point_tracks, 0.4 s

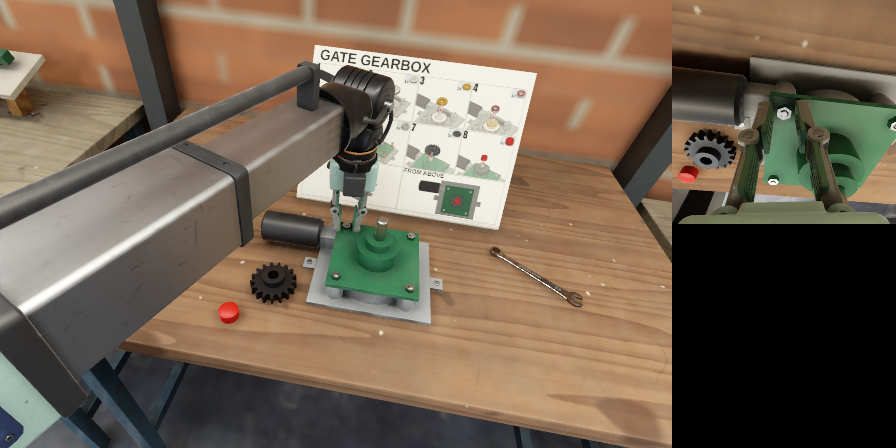R 19 -5 669, -7 73 68, 100 5 5, 21. Base. Camera 512, 6 -73 -68
0: (352.8, 162.8, 0.588)
1: (334.2, 219.4, 0.668)
2: (357.6, 220.5, 0.670)
base: (0.000, 0.000, 0.000)

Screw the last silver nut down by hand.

0: (352.6, 162.9, 0.588)
1: (341.2, 227.0, 0.655)
2: (350.7, 213.1, 0.683)
